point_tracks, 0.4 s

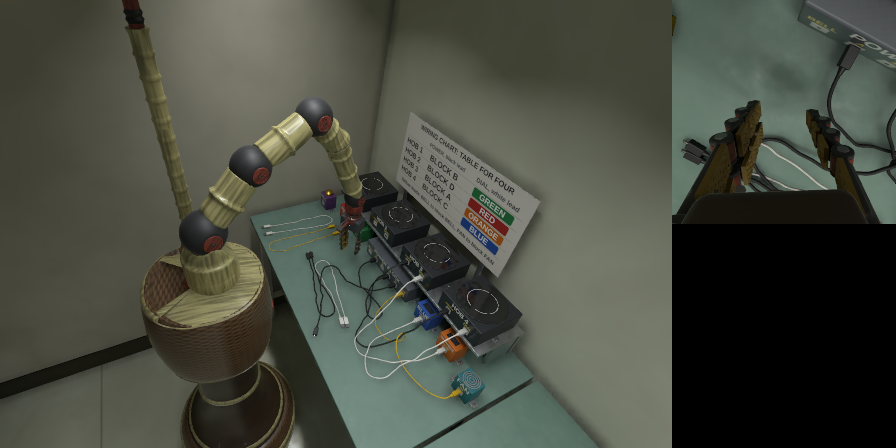R 62 100 1519, -3 74 68, 80 43 -42, 50. Base. Camera 1164, 7 -75 -65
0: (351.2, 225.9, 1.438)
1: (342.8, 242.5, 1.534)
2: (356.0, 249.8, 1.505)
base: (0.000, 0.000, 0.000)

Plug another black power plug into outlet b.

0: (330.6, 223.0, 1.439)
1: (321.2, 242.1, 1.522)
2: (337.2, 244.3, 1.518)
